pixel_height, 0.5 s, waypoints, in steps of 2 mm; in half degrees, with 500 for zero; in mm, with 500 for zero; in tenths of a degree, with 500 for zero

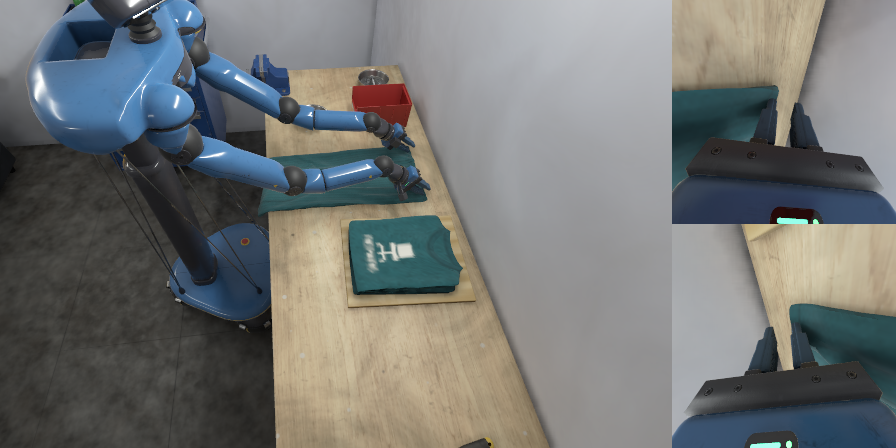R 363 1074 942, 78 62 10, -61 79 -7, 23. L 333 1074 1174, 78 62 10, 61 -79 8, 22. Base. Camera 1991, 2 81 58, 100 -3 0

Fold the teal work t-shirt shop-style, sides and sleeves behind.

R423185468500499502505 L408142468500500502506 B500500500
